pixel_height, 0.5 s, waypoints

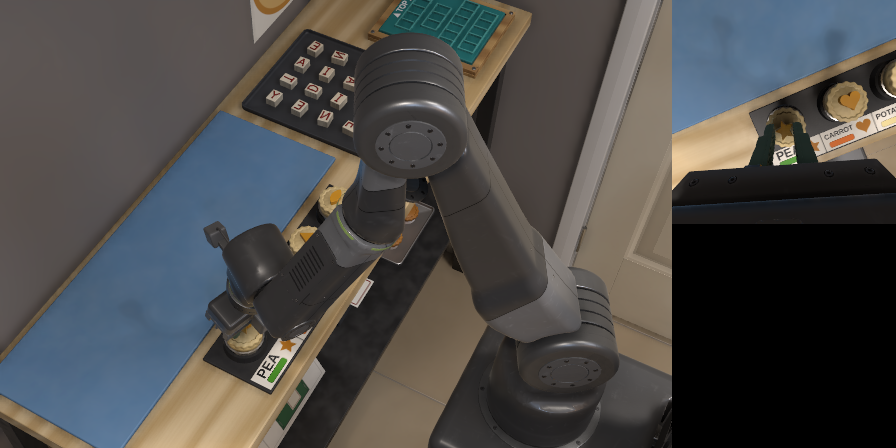R -135 1157 714, -19 96 20, 73 0 68, 22. Base. Camera 1226, 0 79 61, 100 0 0

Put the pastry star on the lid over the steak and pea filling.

R242324063499500500514 B499500500
